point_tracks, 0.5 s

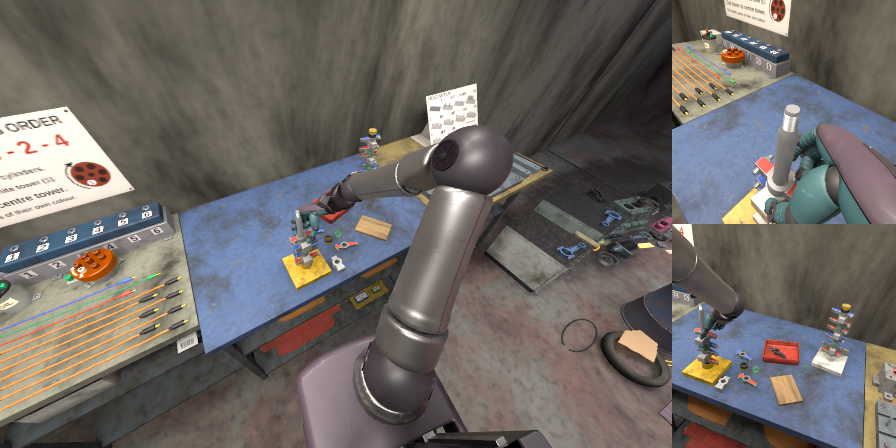R -109 37 765, -29 88 38, -81 -44 38, 24, tips 14 20 124, 15 74 125, 6 44 74, -10 40 66, -22 39 59. Base. Head -19 48. Camera 1639, 0 -66 -75
0: (310.6, 200.4, 0.719)
1: (306.5, 237.8, 0.757)
2: (296.0, 231.5, 0.774)
3: (0.014, 0.020, 0.124)
4: (0.015, 0.074, 0.125)
5: (0.006, 0.044, 0.074)
6: (-0.010, 0.040, 0.066)
7: (-0.022, 0.039, 0.059)
base: (0.000, 0.000, 0.000)
head: (-0.340, 0.843)

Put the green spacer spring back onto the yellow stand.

0: (314.2, 194.0, 0.720)
1: (310.0, 231.6, 0.757)
2: (299.4, 225.5, 0.774)
3: (0.015, 0.019, 0.124)
5: (0.006, 0.043, 0.074)
7: (-0.021, 0.039, 0.059)
head: (-0.338, 0.843)
